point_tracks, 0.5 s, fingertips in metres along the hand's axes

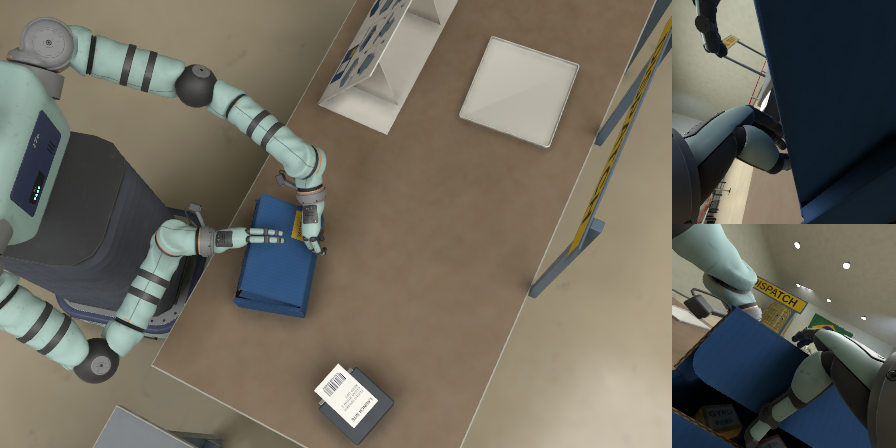R -151 30 1584, 76 7 65, 65 -6 -76, 81, tips 14 -27 92, 18 106 93, 3 106 93. L -35 43 1636, 31 52 79, 11 -85 52, 16, tips 13 -25 104, 18 -54 105, 3 -54 105. Base. Camera 2422, -6 -30 -95
0: (218.3, 233.3, 1.506)
1: (252.7, 237.5, 1.622)
2: (279.5, 235.6, 1.546)
3 thumb: (0.014, -0.027, 0.092)
4 index: (0.018, 0.106, 0.093)
5 middle: (0.003, 0.106, 0.093)
10: (301.2, 213.8, 1.541)
11: (320.6, 235.4, 1.646)
12: (318.7, 249.2, 1.627)
13 thumb: (0.013, -0.025, 0.104)
14 index: (0.018, -0.054, 0.105)
15 middle: (0.003, -0.054, 0.105)
base: (0.000, 0.000, 0.000)

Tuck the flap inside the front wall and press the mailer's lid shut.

0: (218.3, 233.6, 1.506)
1: (249.7, 237.7, 1.625)
2: (278.5, 235.8, 1.553)
3 thumb: (0.013, -0.023, 0.095)
4 index: (0.018, 0.103, 0.094)
5 middle: (0.003, 0.104, 0.095)
10: (300.6, 213.9, 1.541)
11: (320.2, 235.3, 1.646)
12: (318.3, 249.3, 1.627)
13 thumb: (0.016, -0.024, 0.105)
15 middle: (0.003, -0.053, 0.105)
